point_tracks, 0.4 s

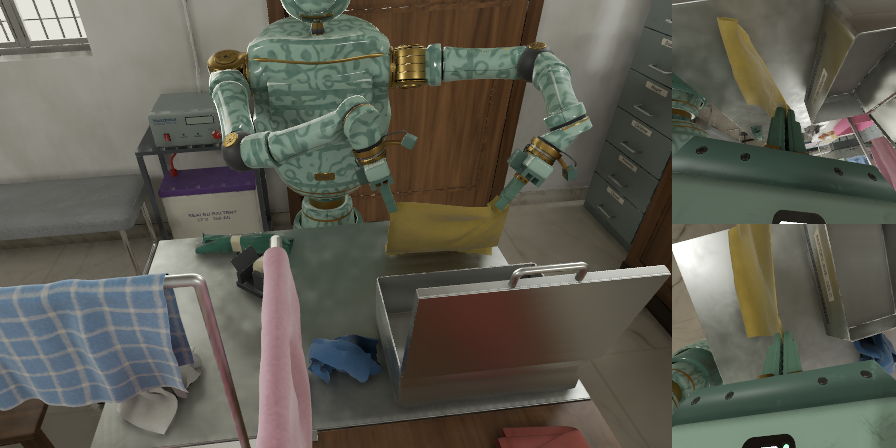R 122 -40 1016, 38 81 44, 3 47 -88, 2. L 364 -47 1017, -54 78 33, -14 31 -94, 2. Base. Camera 769, -3 -81 -59
0: (371.8, 157.1, 0.962)
1: (389.7, 202.7, 1.025)
2: (391.0, 207.0, 1.006)
10: (537.0, 157.0, 0.977)
11: (501.0, 203.1, 1.006)
12: (499.0, 200.5, 1.027)
base: (0.000, 0.000, 0.000)

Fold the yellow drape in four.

0: (373.6, 180.8, 0.953)
1: (391.4, 225.7, 1.015)
2: (392.9, 230.6, 0.995)
10: (540.3, 180.5, 0.966)
11: (503.8, 226.5, 0.995)
12: (501.9, 223.4, 1.017)
